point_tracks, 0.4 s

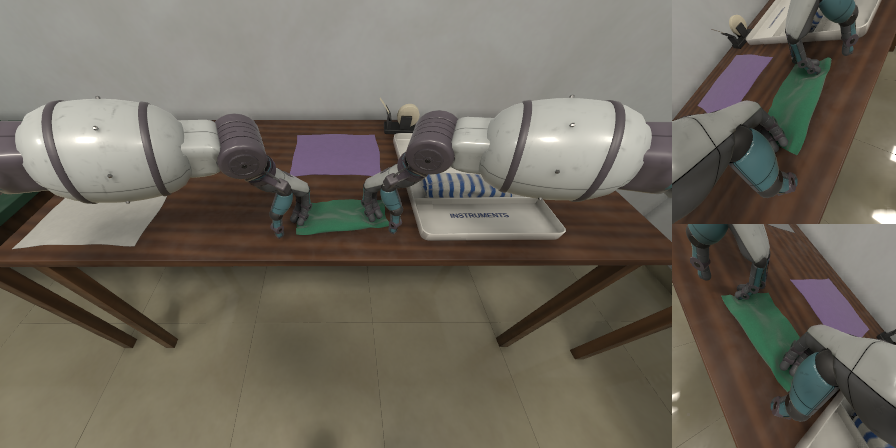R 121 -9 661, 13 80 59, -53 -45 72, 50, tips 21 23 153, 30 93 155, 6 93 154. L -117 1 651, -14 80 59, -53 45 -72, 50, tips 21 -23 153, 30 -93 154, 6 -93 155. Base. Head 0 49. Camera 1322, 0 -66 -75
0: (381.0, 177.2, 0.590)
1: (391.4, 225.7, 0.635)
2: (373.3, 213.6, 0.686)
3: (0.021, 0.023, 0.153)
4: (0.030, 0.093, 0.155)
5: (0.006, 0.093, 0.154)
10: (290.2, 181.1, 0.580)
11: (279.2, 229.9, 0.625)
12: (297.5, 217.5, 0.676)
13: (0.021, -0.023, 0.153)
14: (0.030, -0.093, 0.154)
15: (0.006, -0.093, 0.155)
base: (0.000, 0.000, 0.000)
head: (0.003, 0.849)

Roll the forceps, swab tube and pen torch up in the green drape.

0: (380.7, 179.0, 0.594)
1: (391.1, 227.0, 0.639)
2: (373.1, 214.9, 0.690)
10: (290.6, 182.6, 0.583)
11: (279.6, 231.0, 0.629)
12: (297.7, 218.5, 0.679)
14: (0.030, -0.093, 0.155)
15: (0.006, -0.094, 0.155)
head: (0.004, 0.848)
